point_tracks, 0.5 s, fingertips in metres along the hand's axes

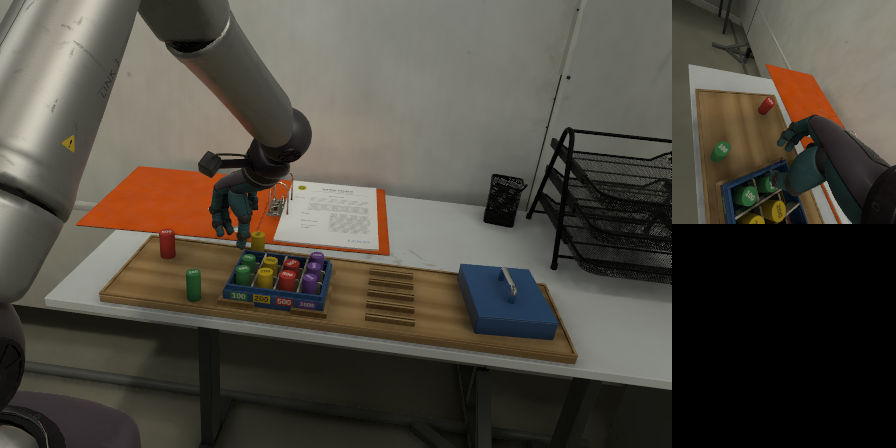R -173 17 925, -9 89 44, -63 -40 67, 37, tips 15 20 125, 24 73 126, 6 73 125, -10 40 65, -21 39 60. Base. Camera 538, 8 -89 -44
0: (232.4, 166.4, 0.872)
1: (240.5, 240.5, 0.906)
2: (223.4, 226.4, 0.944)
3 thumb: (0.015, 0.020, 0.125)
4 index: (0.024, 0.073, 0.126)
5 middle: (0.006, 0.073, 0.125)
6 ring: (-0.010, 0.040, 0.065)
7 little: (-0.021, 0.039, 0.060)
base: (0.000, 0.000, 0.000)

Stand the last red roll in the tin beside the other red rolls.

0: (172.5, 149.0, 0.914)
1: (182.4, 220.5, 0.948)
2: (168.3, 207.8, 0.986)
3 thumb: (0.015, 0.021, 0.125)
6 ring: (-0.010, 0.040, 0.066)
